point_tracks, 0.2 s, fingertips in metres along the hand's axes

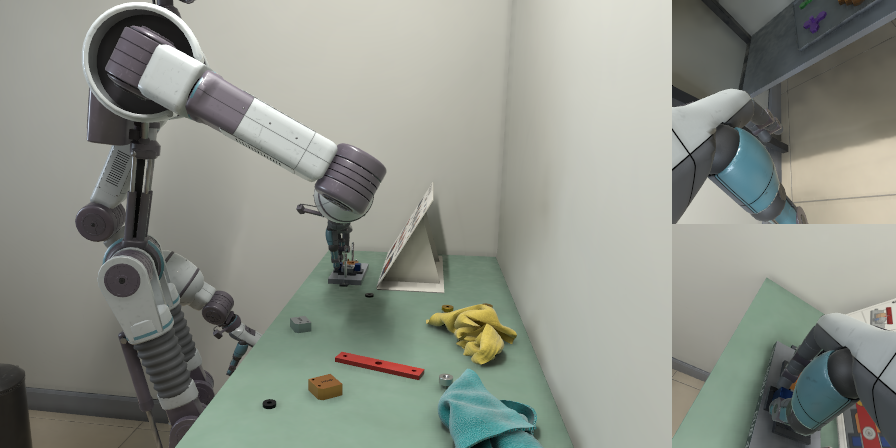R 8 116 1742, 1 98 22, 29 -21 93, 4, tips 22 40 153, 24 73 155, 8 56 79. L -275 482 1859, -9 94 33, -98 -3 -20, 119, tips 22 14 152, 30 -130 154, 6 -130 154. Camera 1281, 0 -98 -20
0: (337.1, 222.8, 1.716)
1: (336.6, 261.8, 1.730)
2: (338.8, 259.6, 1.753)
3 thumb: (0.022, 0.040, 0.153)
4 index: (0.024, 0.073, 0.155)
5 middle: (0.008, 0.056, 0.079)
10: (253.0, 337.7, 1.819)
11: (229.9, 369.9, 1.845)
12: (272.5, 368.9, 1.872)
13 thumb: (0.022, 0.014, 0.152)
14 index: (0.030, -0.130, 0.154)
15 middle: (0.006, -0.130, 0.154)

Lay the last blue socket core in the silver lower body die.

0: (337.2, 223.1, 1.716)
1: (336.5, 262.1, 1.730)
2: (338.8, 259.9, 1.754)
3 thumb: (0.023, 0.039, 0.153)
4 index: (0.024, 0.074, 0.155)
10: (253.0, 337.7, 1.819)
11: (230.0, 369.9, 1.845)
12: (272.6, 368.9, 1.873)
